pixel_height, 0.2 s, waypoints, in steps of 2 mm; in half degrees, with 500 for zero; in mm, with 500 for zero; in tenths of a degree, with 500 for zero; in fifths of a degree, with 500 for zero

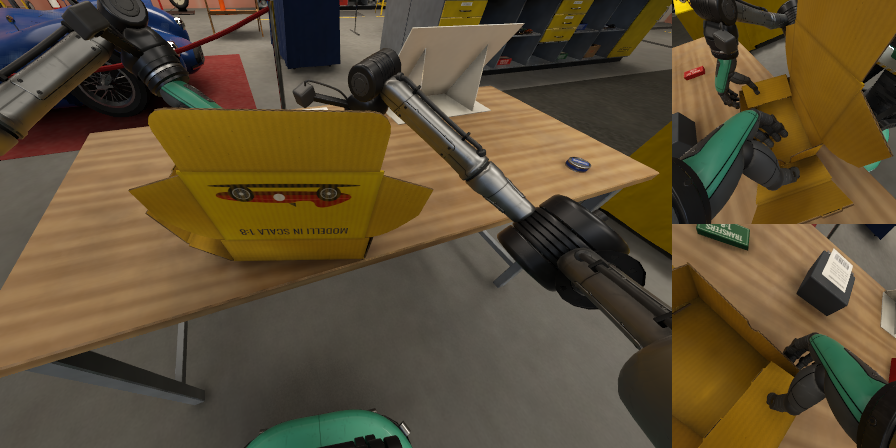R 25 339 412, 2 94 -35, -23 35 91, 56, tips 16 11 124, 21 80 125, 4 83 125, -13 76 122, -27 78 109. L -195 259 327, -8 89 -45, -99 -13 -9, 51, tips 15 -14 124, 21 -80 125, 4 -81 125, -12 -76 122, -28 -80 110. Base. Head -9 35. Camera 1192, 3 76 65, 100 -4 0

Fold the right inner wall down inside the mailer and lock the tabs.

R341183425500500500496t499502500i500497500m500500500r500500500l500500500 L178169474528503489511t500506500i500494500m500496500r499491500l500493500 B500500499
